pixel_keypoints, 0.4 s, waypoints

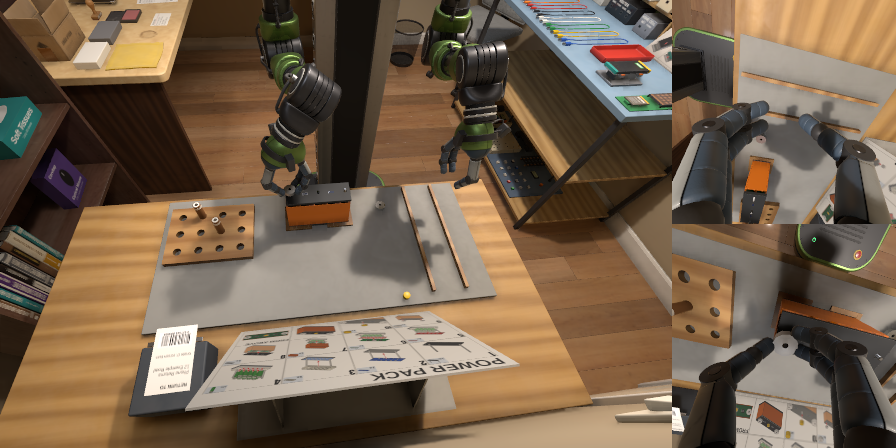R -110 -83 705, -4 54 84, 89 -36 27, 18, tips 0 -19 145, 12 17 146, -12 17 147. L 279 -115 718, -4 55 83, 25 81 -53, 33, tips 0 25 145, 12 -25 147, -12 -24 147. Base. Camera 688, 3 -55 -84

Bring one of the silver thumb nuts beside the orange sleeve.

R447390506448450508458444502t500505499i500495498m500494498 L637366500622440497610413503t500500500i500500500m500500500 B500500500
